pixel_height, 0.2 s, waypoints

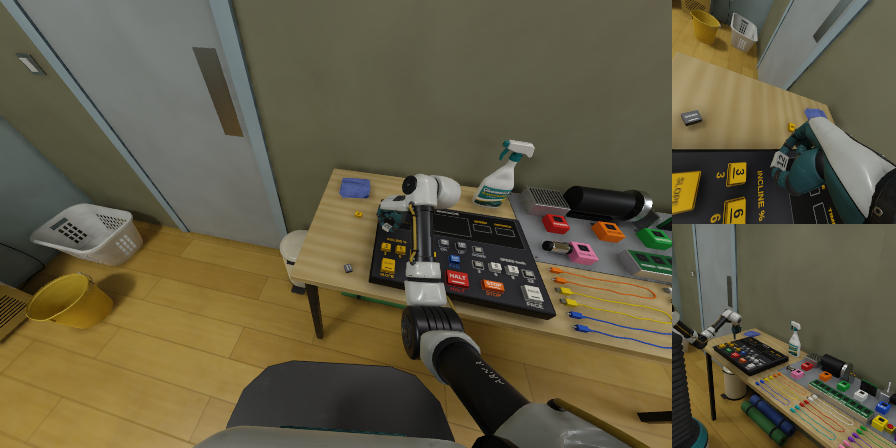R 165 557 488, 0 100 1, -71 0 70, 11, tips 15 29 124, 16 65 125, 6 44 65, -9 41 58, -21 40 53. Base. Camera 649, 0 75 67, 100 0 0

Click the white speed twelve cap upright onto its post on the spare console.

R403229092500537500489t501510497i501489497m500500498r499501499l500501498 B500500500
